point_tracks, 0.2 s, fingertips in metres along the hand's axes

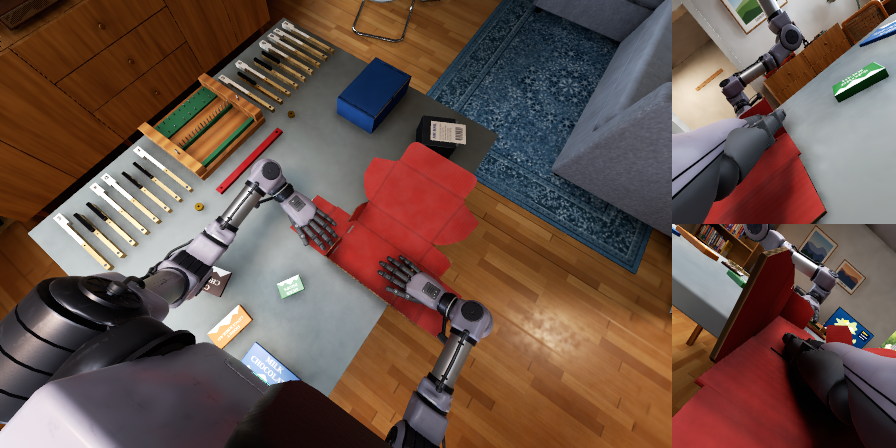R 205 196 788, -28 8 96, -74 -65 -16, 29, tips 55 104 74, 30 143 97, 5 154 102, -20 145 97, -44 122 85. L -88 21 804, 23 50 83, -69 -51 51, 29, tips 55 -104 75, 30 -144 97, 5 -153 103, -20 -145 97, -44 -122 85. Base. Camera 1523, 0 -32 -95
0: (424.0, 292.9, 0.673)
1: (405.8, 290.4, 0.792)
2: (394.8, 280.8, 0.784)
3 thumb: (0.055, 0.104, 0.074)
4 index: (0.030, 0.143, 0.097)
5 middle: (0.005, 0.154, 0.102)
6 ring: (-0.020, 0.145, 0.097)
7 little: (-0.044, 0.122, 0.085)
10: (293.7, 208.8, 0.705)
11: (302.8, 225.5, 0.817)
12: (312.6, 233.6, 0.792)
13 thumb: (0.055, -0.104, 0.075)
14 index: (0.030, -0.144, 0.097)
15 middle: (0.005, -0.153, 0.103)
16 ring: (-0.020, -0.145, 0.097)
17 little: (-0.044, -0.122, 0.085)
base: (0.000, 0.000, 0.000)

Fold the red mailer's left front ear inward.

0: (421.5, 292.9, 0.680)
1: (403.7, 290.7, 0.797)
2: (395.8, 283.9, 0.794)
4 index: (0.029, 0.137, 0.104)
5 middle: (0.005, 0.137, 0.117)
6 ring: (-0.020, 0.143, 0.100)
10: (309.0, 207.7, 0.709)
11: (315.3, 224.6, 0.821)
12: (324.9, 233.4, 0.795)
14 index: (0.030, -0.143, 0.096)
15 middle: (0.005, -0.154, 0.102)
